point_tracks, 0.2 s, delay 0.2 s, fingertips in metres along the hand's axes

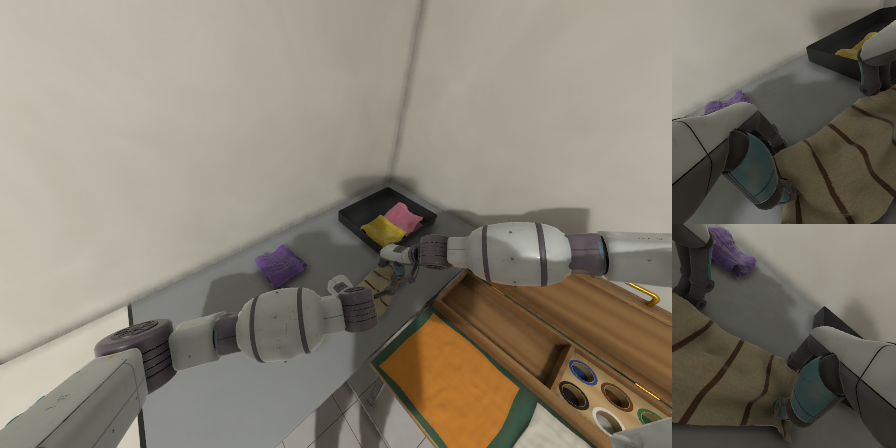R 197 181 832, 5 70 71, -61 -54 58, 10, tips 20 36 153, 30 70 156, 6 62 155. L 35 259 745, 14 66 74, 54 58 -61, 30, tips 22 -27 153, 29 -80 155, 6 -75 154. Base. Head -10 42. Camera 1514, 0 -74 -67
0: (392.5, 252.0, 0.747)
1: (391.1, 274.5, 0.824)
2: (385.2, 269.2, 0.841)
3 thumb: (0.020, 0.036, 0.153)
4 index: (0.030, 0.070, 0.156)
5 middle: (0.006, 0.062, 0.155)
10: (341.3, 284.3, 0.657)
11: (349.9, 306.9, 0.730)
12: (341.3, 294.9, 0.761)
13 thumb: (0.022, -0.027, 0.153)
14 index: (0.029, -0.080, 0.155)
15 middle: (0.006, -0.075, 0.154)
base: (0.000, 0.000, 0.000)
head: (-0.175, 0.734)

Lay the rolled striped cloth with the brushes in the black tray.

0: (392.3, 252.4, 0.749)
1: (390.1, 274.0, 0.828)
2: (386.1, 270.4, 0.840)
3 thumb: (0.024, 0.069, 0.142)
4 index: (0.029, 0.048, 0.146)
5 middle: (0.007, 0.054, 0.149)
10: (341.3, 284.6, 0.658)
11: (349.5, 306.5, 0.732)
12: (341.7, 295.7, 0.760)
13 thumb: (0.022, -0.028, 0.153)
14 index: (0.029, -0.079, 0.155)
15 middle: (0.006, -0.069, 0.154)
head: (-0.176, 0.735)
